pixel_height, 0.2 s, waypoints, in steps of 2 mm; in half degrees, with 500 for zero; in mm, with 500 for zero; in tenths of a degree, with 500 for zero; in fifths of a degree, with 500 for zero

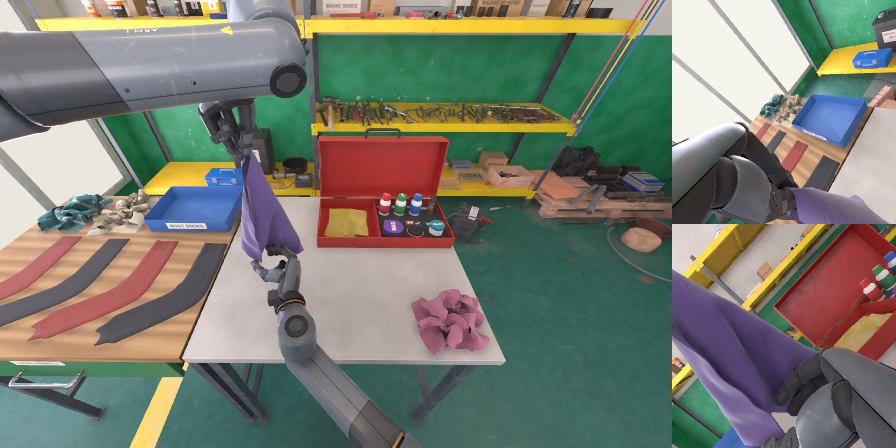R -179 481 408, -83 8 55, 55 0 83, 33, tips 17 22 123, 26 71 124, 6 71 125, -13 40 67. L -177 214 446, -1 100 0, 91 1 -42, 0, tips 17 -44 123, 24 -54 126, 6 -44 123, -14 -43 57. Base. Head 0 42. Camera 1461, 0 67 74, 100 0 0

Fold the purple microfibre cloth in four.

R262257490500496500500t500500500i500500500m500500500r500500500 L241148624500500500500t505467481i498524489m500514490r500500500 B500500500 E499500
